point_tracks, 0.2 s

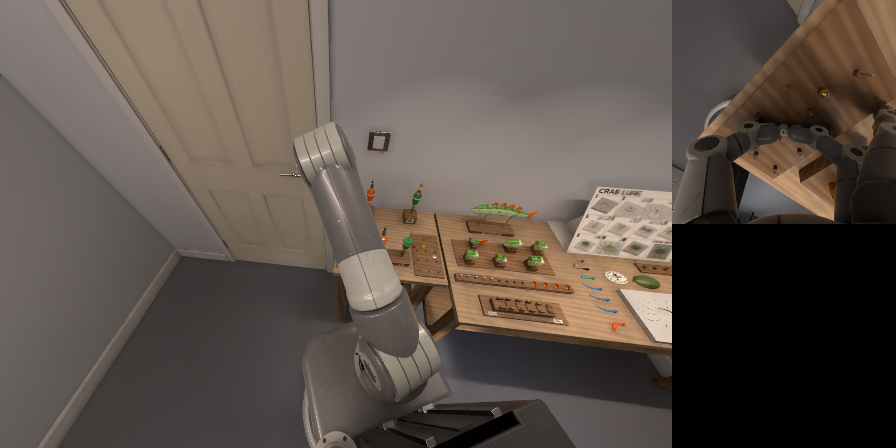R 71 121 1013, 1 63 78, 80 -47 37, 9, tips 0 -17 158, 30 117 163, 0 15 160, -30 118 163. Camera 871, 0 -64 -77
0: (352.0, 234.0, 0.920)
1: (348.2, 251.4, 1.008)
2: (353.2, 248.1, 1.019)
3: (0.000, -0.017, 0.158)
4: (0.030, 0.117, 0.163)
5: (0.000, 0.015, 0.160)
6: (-0.030, 0.118, 0.163)

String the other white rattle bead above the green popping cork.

0: (352.0, 234.0, 0.920)
1: (348.6, 251.1, 1.009)
2: (352.9, 248.3, 1.018)
3: (0.000, -0.016, 0.157)
4: (0.030, 0.112, 0.167)
5: (0.000, 0.013, 0.159)
6: (-0.030, 0.114, 0.165)
